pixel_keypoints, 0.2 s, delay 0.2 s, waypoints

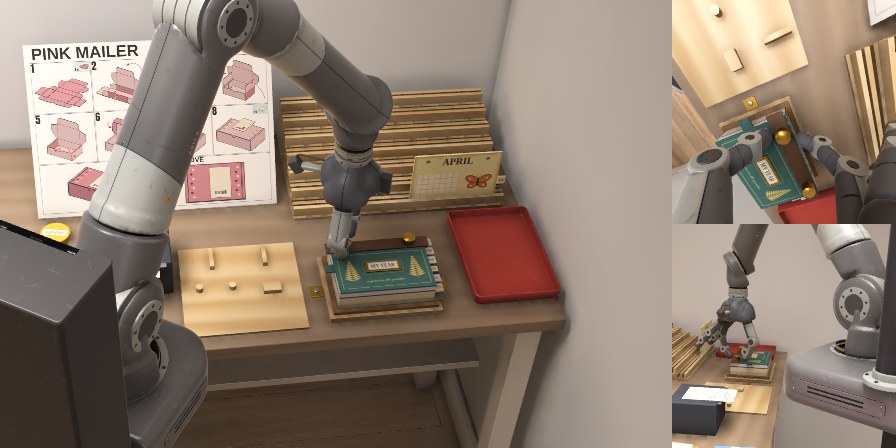R 17 22 1865, -6 73 68, 27 -65 72, 32, tips 0 -29 176, 30 125 156, 0 27 178, -30 124 157. Base. Camera 1363, 6 -73 -68

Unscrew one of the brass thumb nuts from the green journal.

R515437501506531502512506499t500505500i500500500m500495500r500500500 B500500500
